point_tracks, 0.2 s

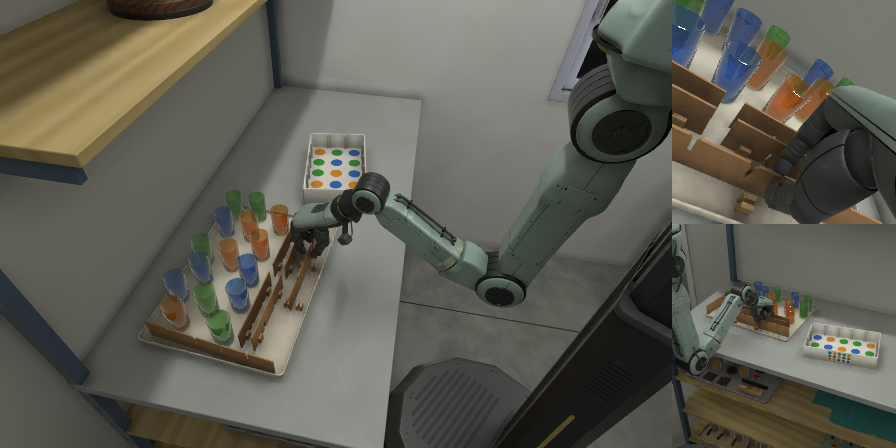R -69 67 1030, -9 70 70, -91 -34 22, 1, tips 20 41 148, 22 71 150, 8 52 90, -13 49 79. Base. Camera 817, 1 -72 -69
0: (310.1, 215.5, 0.945)
1: (311.5, 251.0, 1.028)
2: (303.9, 248.0, 1.032)
3: (0.020, 0.041, 0.148)
4: (0.022, 0.071, 0.150)
5: (0.008, 0.052, 0.090)
6: (-0.013, 0.049, 0.079)
base: (0.000, 0.000, 0.000)

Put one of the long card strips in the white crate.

0: (310.2, 216.3, 0.947)
1: (311.2, 251.5, 1.030)
2: (304.1, 248.7, 1.034)
3: (0.020, 0.045, 0.148)
4: (0.021, 0.067, 0.150)
